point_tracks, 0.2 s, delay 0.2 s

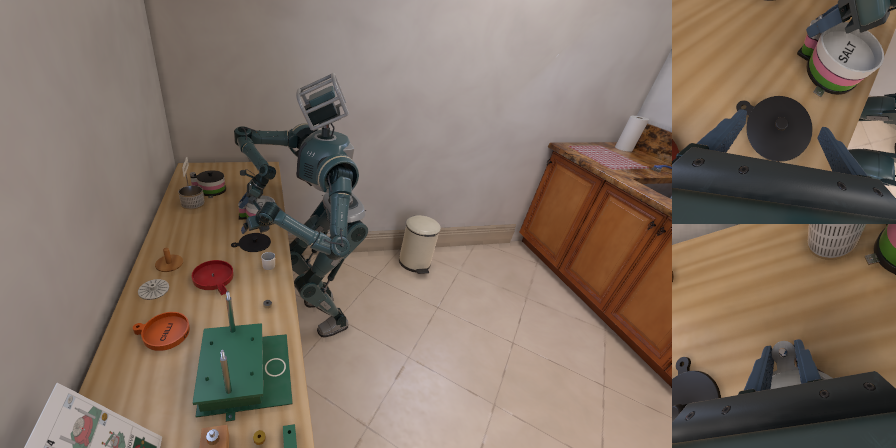R -450 -96 1722, -65 69 32, -18 -55 81, 29. L -341 15 1530, -44 29 85, 82 -25 51, 100. Base. Camera 1769, 7 -83 -55
0: (255.5, 184.8, 1.683)
1: (240.7, 205.5, 1.702)
2: (241.0, 200.3, 1.742)
10: (262.2, 217.9, 1.428)
11: (267.7, 223.0, 1.561)
12: (241.3, 230.3, 1.500)
base: (0.000, 0.000, 0.000)

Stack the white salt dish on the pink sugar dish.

0: (255.4, 186.0, 1.686)
1: (240.7, 207.6, 1.698)
2: (241.2, 200.5, 1.752)
10: (262.2, 218.0, 1.428)
11: (267.7, 223.0, 1.561)
12: (241.3, 230.3, 1.500)
